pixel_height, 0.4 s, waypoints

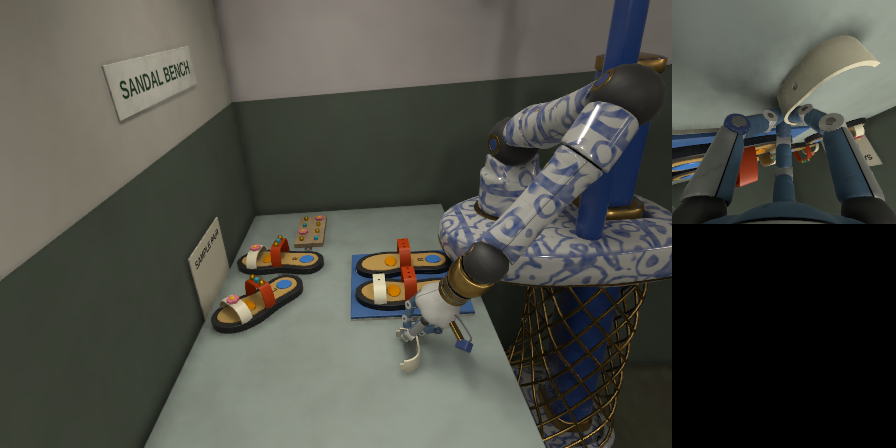R 99 613 717, -48 82 32, -87 -50 -2, 0, tips 0 -7 145, 9 5 146, -6 3 146. Base. Camera 638, -4 44 90, 100 9 0

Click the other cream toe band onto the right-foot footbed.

R409327031500500500505t500513492i480489486m518491487 B500500500
